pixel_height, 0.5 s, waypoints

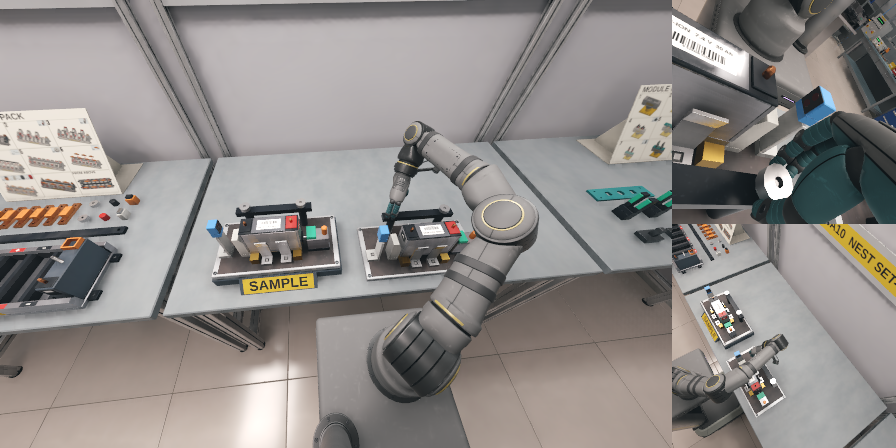R 174 515 437, -2 100 -1, -50 -2 -87, 26, tips 12 17 105, 18 56 106, 4 55 106. Base. Head -6 53. Camera 633, 0 80 61, 100 0 0

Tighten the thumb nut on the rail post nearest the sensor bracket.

R392211119497635498482t502519495i499485496m500494497 B500500500
